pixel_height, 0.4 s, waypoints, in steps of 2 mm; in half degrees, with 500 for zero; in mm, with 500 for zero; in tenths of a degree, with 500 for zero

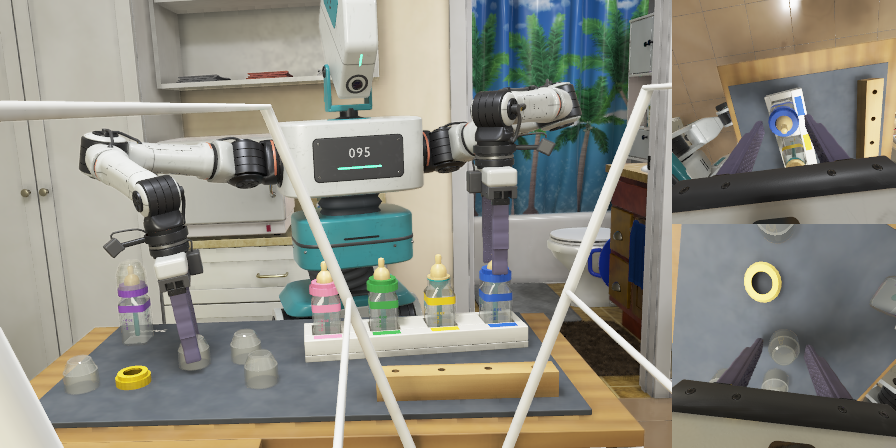R -261 383 1006, 12 99 3, -21 0 98, 71. L 261 276 1060, 0 100 0, -4 0 -100, 69. Base. Camera 1285, -1 18 98, 100 5 0

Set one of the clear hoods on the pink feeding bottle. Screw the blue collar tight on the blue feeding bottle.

R192348449500500500474 L494270496500500500480 B500500500
